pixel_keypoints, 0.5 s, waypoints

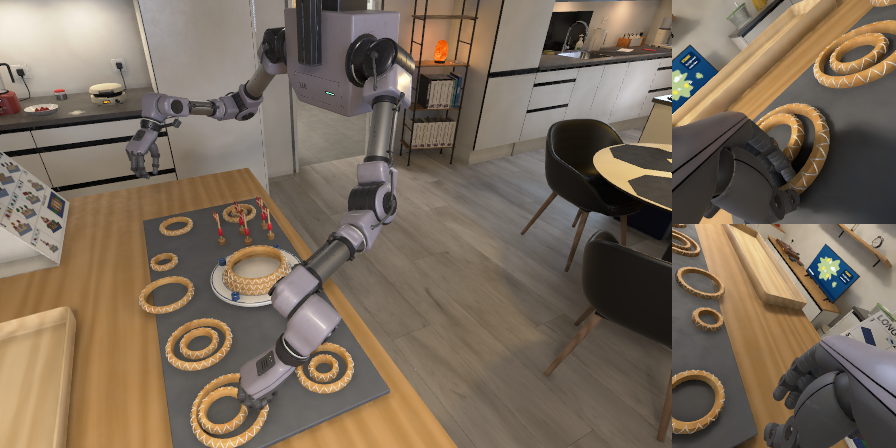R -612 -169 1306, -1 85 52, -40 48 -78, 23, tips 15 28 124, 22 66 125, 5 66 125, -11 40 66, -27 38 59. L -143 343 786, -1 85 52, 96 -13 23, 6, tips 15 -37 124, 21 -58 125, 5 -59 124, -12 -43 56, -28 -39 51. Base. Camera 1583, 1 -85 -53

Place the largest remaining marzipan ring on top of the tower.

R306370500320417503308427497t500499500i500500500m500500500r500500500l500500500 L427682489432745486422748487t502481493i499511496m500507497r500500500l500500500 B500500500
